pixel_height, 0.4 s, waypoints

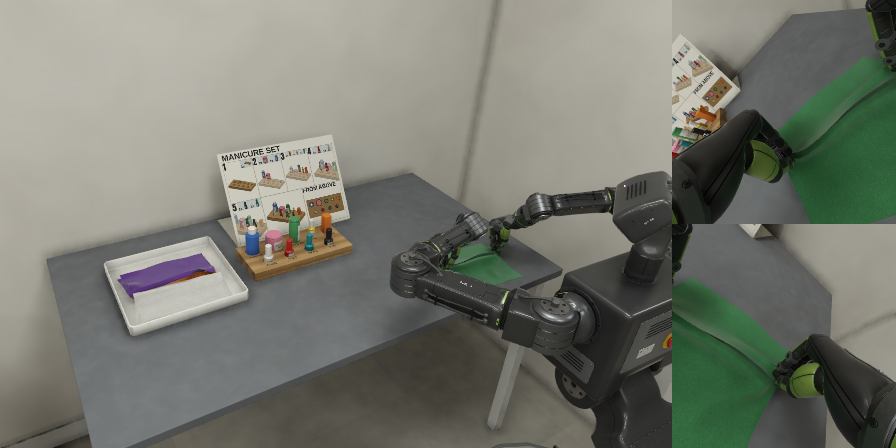R 557 927 1441, 0 100 0, -53 0 85, 0, tips 15 41 125, 24 49 125, 5 50 125, -13 47 122, -27 49 109. L 375 926 1341, -1 100 1, 39 1 -92, 0, tips 15 -33 124, 17 -48 125, 4 -45 125, -13 -47 122, -28 -49 110. Base. Camera 967, 2 51 86, 100 -5 0

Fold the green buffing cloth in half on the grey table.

R496244049t503521491i496489495m500494497r500500500l500501500 L444260048t502484494i502512495m501503498r500500500l500500500 B500500500
